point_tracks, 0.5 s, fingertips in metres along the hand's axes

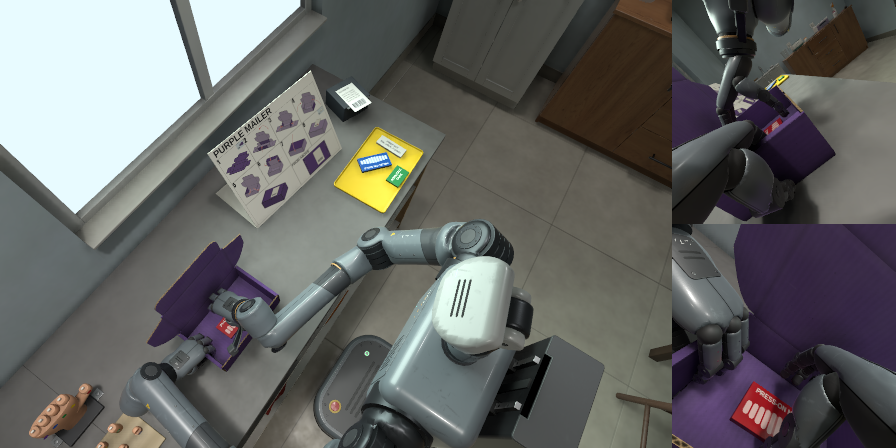R -292 257 1172, -6 44 90, -82 -53 21, 84, tips 16 -3 124, 28 96 125, 6 99 124, -17 96 121. L -355 360 1154, 8 25 96, -56 81 -17, 3, tips 17 -40 121, 25 -60 124, 6 -60 125, -14 -61 121. Camera 1232, 6 -44 -90
0: (221.4, 304.3, 1.065)
1: (243.9, 326.8, 1.161)
2: (215.0, 305.4, 1.183)
3 thumb: (0.016, -0.003, 0.124)
4 index: (0.028, 0.096, 0.125)
5 middle: (0.006, 0.099, 0.124)
6 ring: (-0.017, 0.096, 0.121)
10: (186.3, 357.4, 1.038)
11: (202.0, 358.7, 1.152)
12: (207.3, 351.3, 1.156)
13 thumb: (0.017, -0.040, 0.121)
14 index: (0.025, -0.060, 0.124)
15 middle: (0.006, -0.060, 0.125)
16 ring: (-0.014, -0.061, 0.121)

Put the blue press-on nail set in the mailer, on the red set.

0: (241.2, 268.4, 1.032)
1: (261.8, 295.7, 1.127)
2: (234.3, 271.9, 1.153)
3 thumb: (0.017, -0.003, 0.124)
5 middle: (0.006, 0.097, 0.125)
10: (187.2, 358.1, 1.047)
11: (203.4, 359.0, 1.161)
12: (207.8, 352.7, 1.165)
13 thumb: (0.020, -0.057, 0.115)
14 index: (0.024, -0.047, 0.121)
15 middle: (0.006, -0.052, 0.121)
16 ring: (-0.014, -0.057, 0.120)
